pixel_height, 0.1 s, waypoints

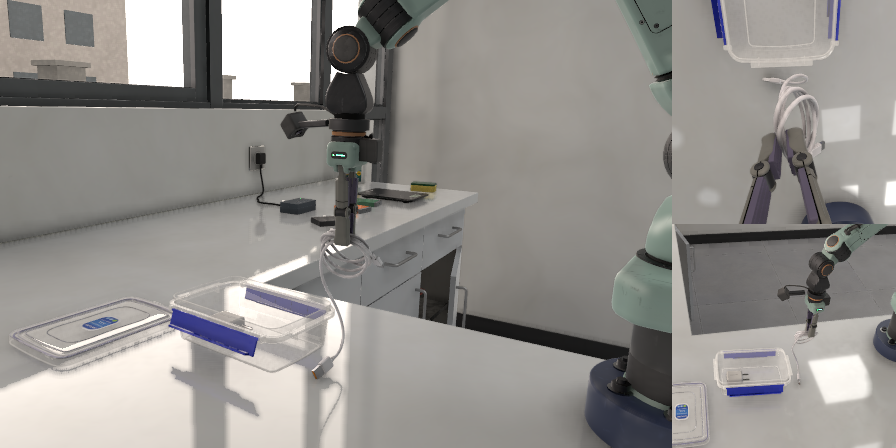R 15 143 642, 0 100 0, 38 0 92, 6. Camera 326, 1 21 98, 100 -3 0

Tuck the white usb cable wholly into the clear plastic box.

R329167252500500500495
